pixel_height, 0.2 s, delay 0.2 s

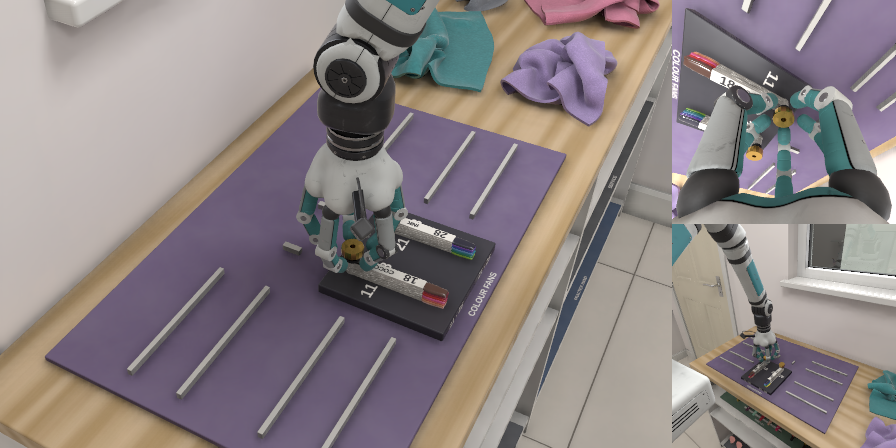R 23 653 687, 0 100 0, -64 0 77, 36, tips 0 -26 147, 25 -8 146, 15 21 147, -15 21 147, -25 -8 147. Base. Camera 713, 0 67 74, 100 -1 0

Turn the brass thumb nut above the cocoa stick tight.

R352247060500400500501i500500500m500500500r500500500l500499500
